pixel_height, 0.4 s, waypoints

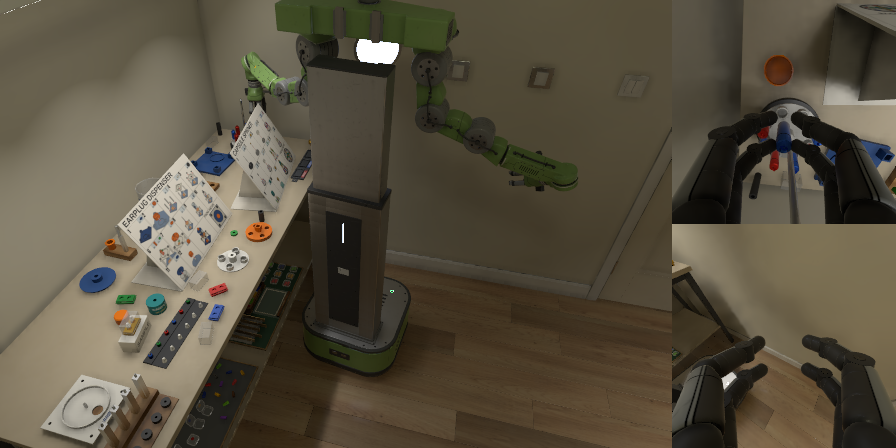R 686 996 1462, -21 54 82, 97 0 25, 40, tips 18 -28 147, 18 28 146, -18 28 146, -18 -28 147. L -374 996 1984, 0 100 -1, -13 -1 -99, 14, tips 18 15 147, 18 -15 147, -18 -15 146, -18 16 147. Base. Camera 1150, -1 64 77, 100 1 0

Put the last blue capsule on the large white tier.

R518175155500500499501t500501500i500500500m500500500r500500499 L259123113501499500501i500499500m500510496r500491497 B500500500
